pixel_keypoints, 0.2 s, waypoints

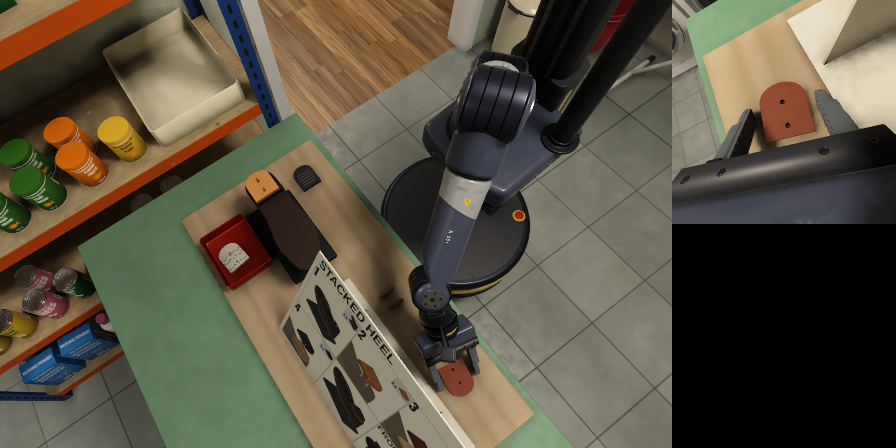R 246 308 854, 34 86 39, -92 39 -7, 71. Base. Camera 955, -9 -39 -92

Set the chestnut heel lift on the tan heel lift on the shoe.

R605657500630716498607732502
